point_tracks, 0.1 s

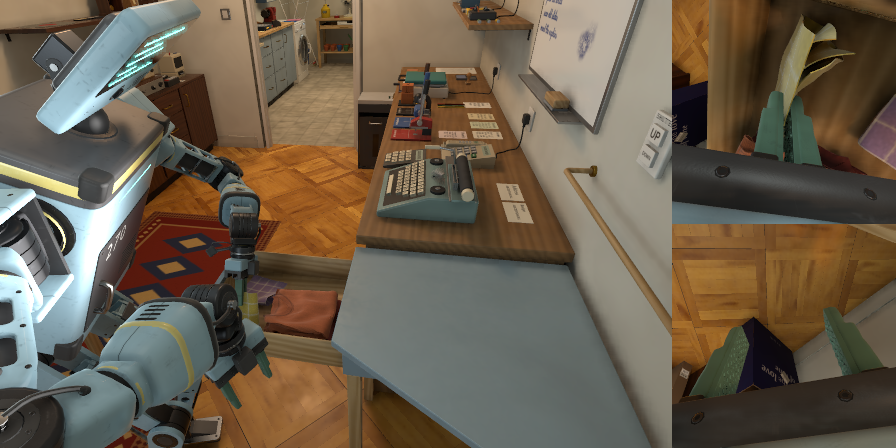R -160 306 731, 21 83 51, 64 -51 57, 66. L -263 210 1065, -6 99 8, 19 -7 98, 4. Base. Camera 1459, -4 -84 -55
0: (227.8, 341.7, 0.670)
1: (232.0, 402.3, 0.707)
2: (266.9, 368.3, 0.756)
10: (241.2, 256.4, 1.055)
11: (241.3, 298.3, 1.077)
12: (237.6, 300.6, 1.054)
base: (0.000, 0.000, 0.000)

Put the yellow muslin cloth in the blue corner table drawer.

0: (227.7, 341.7, 0.670)
1: (231.9, 402.4, 0.707)
2: (266.9, 368.4, 0.756)
10: (244.1, 256.4, 1.073)
11: (243.4, 298.1, 1.091)
12: (240.3, 299.8, 1.071)
